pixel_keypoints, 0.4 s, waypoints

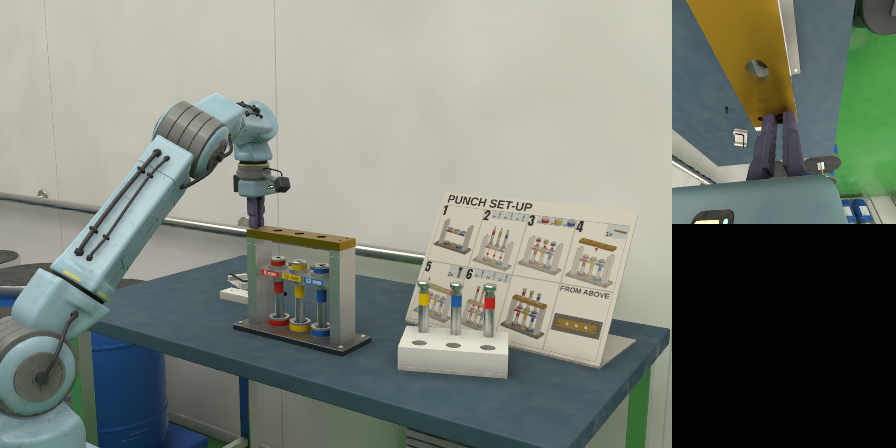R -165 -5 1511, 0 98 19, -57 16 -81, 8. Base. Camera 497, 0 -98 -18

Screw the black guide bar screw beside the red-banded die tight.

R417408502423495495413495509 B499500500
